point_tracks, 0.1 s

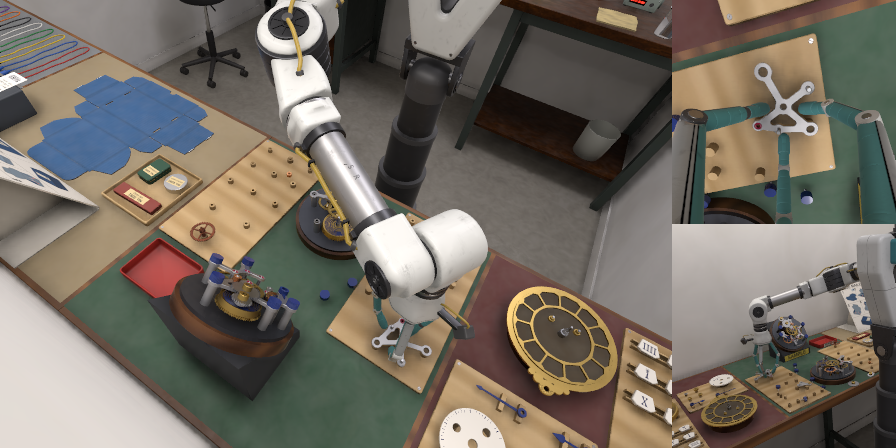R 109 204 683, -8 61 79, -97 13 -20, 41, tips 0 -27 199, 23 13 200, -23 13 200. Camera 1547, 8 -61 -79
0: (410.2, 306.1, 0.588)
1: (409.9, 330.9, 0.689)
2: (379.0, 337.3, 0.677)
3: (0.000, -0.027, 0.199)
4: (0.023, 0.013, 0.200)
5: (-0.023, 0.013, 0.200)

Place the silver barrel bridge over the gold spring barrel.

0: (410.2, 306.5, 0.590)
1: (409.8, 331.4, 0.691)
2: (379.2, 337.7, 0.679)
3: (0.000, -0.027, 0.200)
